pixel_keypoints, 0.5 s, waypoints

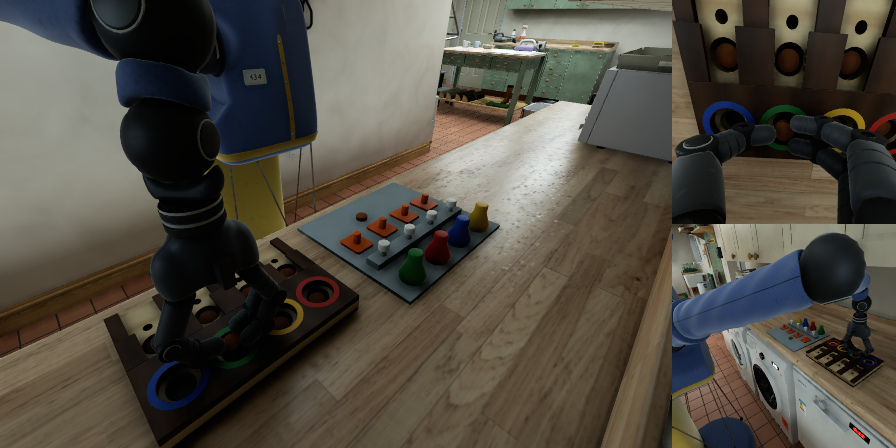R -134 153 420, 4 86 50, 72 -37 58, 14, tips 0 -21 159, 15 16 161, -15 16 160. Camera 1310, 1 -84 -54

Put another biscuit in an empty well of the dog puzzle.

R376563499382687494411659504t500496500i500505500m500505500
